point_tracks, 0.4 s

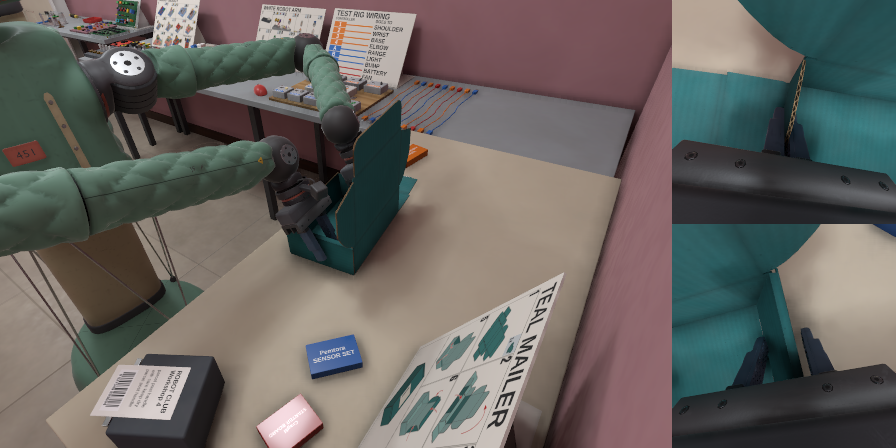R -19 49 815, 46 82 34, -51 55 -66, 42. L 111 -58 975, 48 82 31, -54 55 -64, 3. Base. Camera 586, -6 -78 -62
0: (297.6, 197.6, 0.774)
1: (333.5, 237.9, 0.835)
2: (317.7, 255.7, 0.794)
10: (357.2, 157.2, 0.938)
11: (377.4, 201.8, 0.968)
12: (381.6, 197.2, 0.982)
base: (0.000, 0.000, 0.000)

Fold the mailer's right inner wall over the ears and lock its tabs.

0: (296.4, 202.8, 0.783)
1: (331.5, 245.5, 0.832)
2: (319.6, 258.3, 0.801)
10: (357.1, 157.4, 0.939)
11: (378.0, 201.6, 0.969)
12: (381.7, 197.4, 0.982)
